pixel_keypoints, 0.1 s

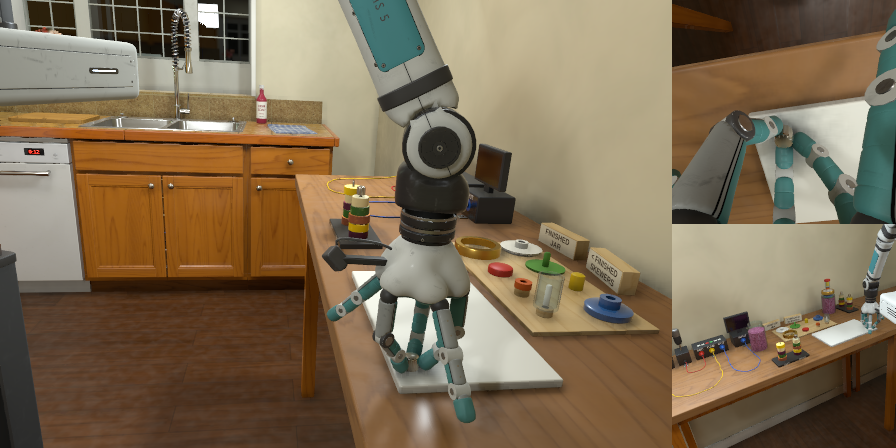R 90 156 569, -6 95 30, 82 -13 56, 15, tips 0 -16 147, 111 -36 131, 9 12 148, -9 13 148, -111 -36 131. Camera 341, 5 -95 -30

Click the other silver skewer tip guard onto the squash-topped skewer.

R585554500568698507580692493t500506496i501500499m496495496r504495496l499499499
